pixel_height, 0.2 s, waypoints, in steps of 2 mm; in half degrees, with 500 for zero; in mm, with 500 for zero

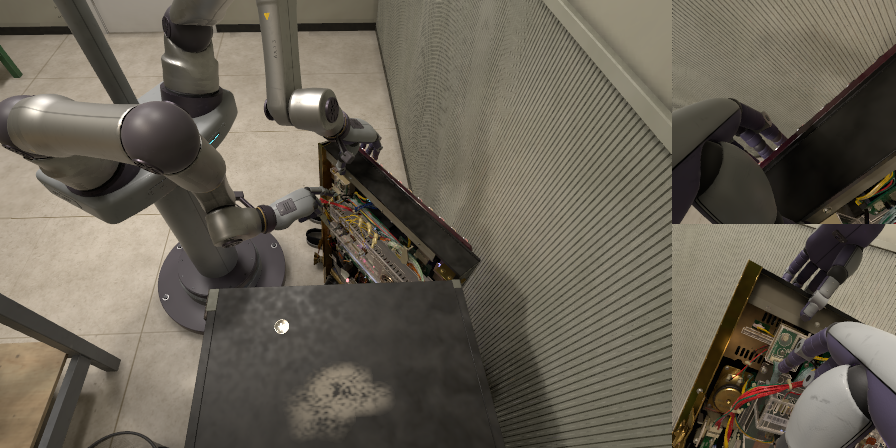R -47 729 565, 42 81 41, 78 -55 28, 86, tips 27 -35 124, 28 106 139, 5 27 83, -11 24 77. L 54 627 630, -7 99 12, -80 1 -59, 75, tips 16 -11 137, 28 -106 138, 5 -101 138, -16 -102 133. Camera 1420, 1 82 58, 100 -1 0

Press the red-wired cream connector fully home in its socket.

R313208344498499502503t500500500i501507498m500500500r500500500 L353162396499498501485t501476497i498523501m500513499r500508500
